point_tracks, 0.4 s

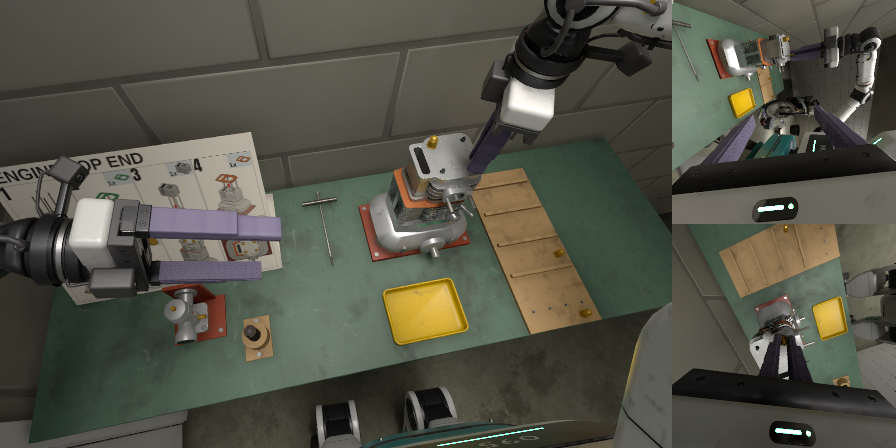R 224 -101 534, -2 44 90, -31 85 -43, 13. L -90 33 398, 93 4 37, 35 -47 -81, 110. Base. Camera 708, 1 -44 -90
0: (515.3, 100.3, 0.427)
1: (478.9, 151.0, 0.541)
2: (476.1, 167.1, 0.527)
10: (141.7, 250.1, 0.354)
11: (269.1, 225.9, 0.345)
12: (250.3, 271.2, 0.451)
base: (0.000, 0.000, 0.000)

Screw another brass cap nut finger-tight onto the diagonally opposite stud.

0: (515.2, 100.2, 0.427)
1: (479.4, 147.9, 0.544)
2: (475.4, 170.3, 0.524)
10: (141.5, 250.1, 0.354)
11: (268.8, 225.8, 0.346)
12: (250.1, 271.1, 0.452)
